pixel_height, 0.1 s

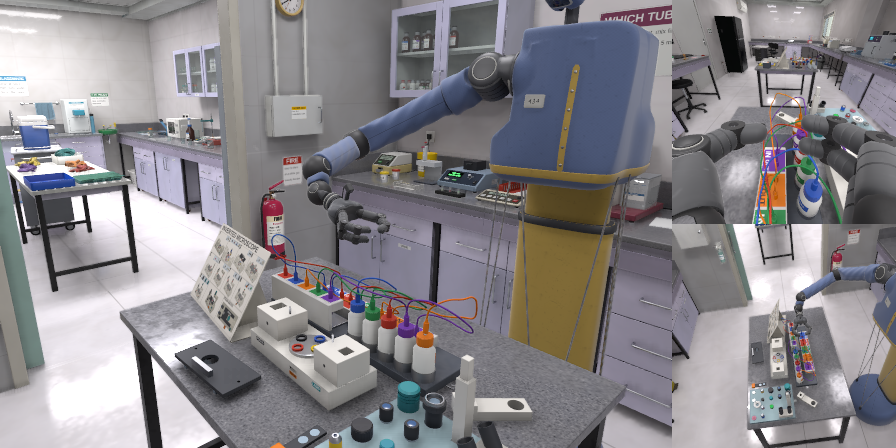R 107 371 1226, 61 28 -75, -78 3 -62, 38, tips 0 -31 158, 15 29 160, -15 29 160. Base. Camera 690, 0 27 96, 100 1 0

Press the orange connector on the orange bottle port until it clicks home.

R379234319507489506499t500500500i500500500m500500500
